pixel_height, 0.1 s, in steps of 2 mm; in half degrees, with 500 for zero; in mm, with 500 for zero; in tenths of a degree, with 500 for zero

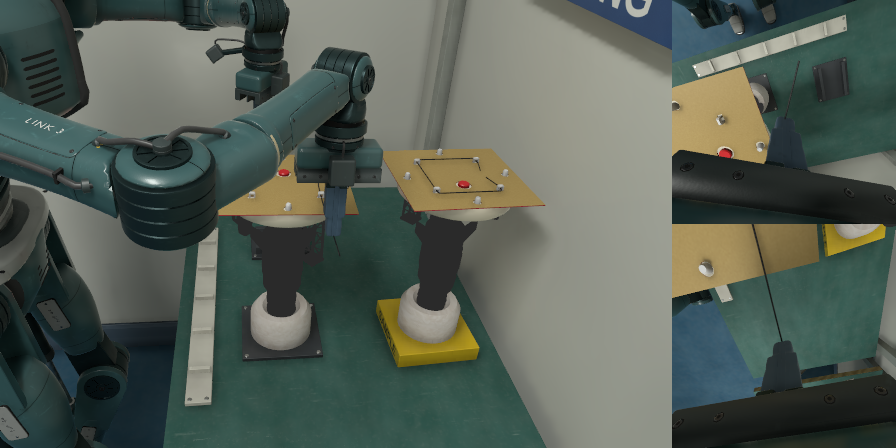R 28 439 687, 1 99 -11, 99 1 14, 0. L -103 438 986, -1 100 0, 35 1 94, 0. Base. Camera 1505, 4 54 84, 100 -7 0

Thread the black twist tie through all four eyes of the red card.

R332225533500500500501 L253134535500473501500 B500500500
